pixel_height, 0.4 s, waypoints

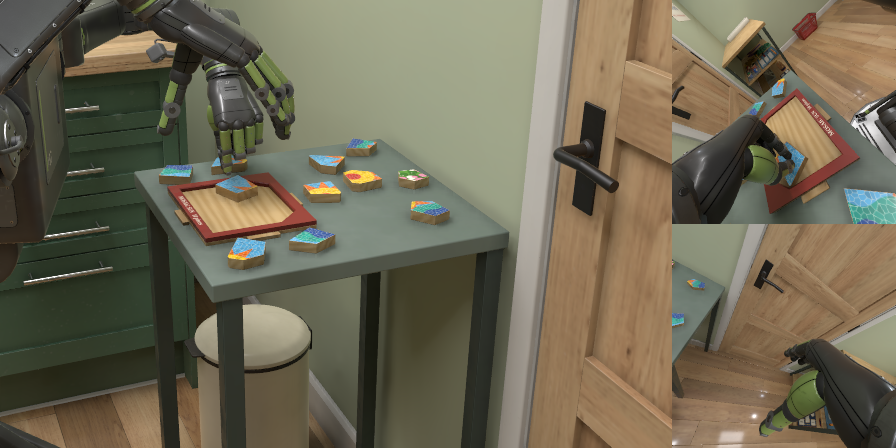R -110 335 984, 0 100 0, 99 0 11, 96, tips 15 -12 123, 21 106 124, 4 106 125, -13 107 122, -28 104 102. L -164 582 1502, 0 100 0, -35 0 94, 0, tips 15 -38 124, 17 -52 126, 6 -43 74, -10 -40 66, -22 -39 60. Base. Camera 635, 1 41 91, 100 -2 0

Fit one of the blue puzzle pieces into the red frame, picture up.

R223122300500500500500 L229153075500538500546t500533500i498464500m500500500r500500500l500500500 B500500500
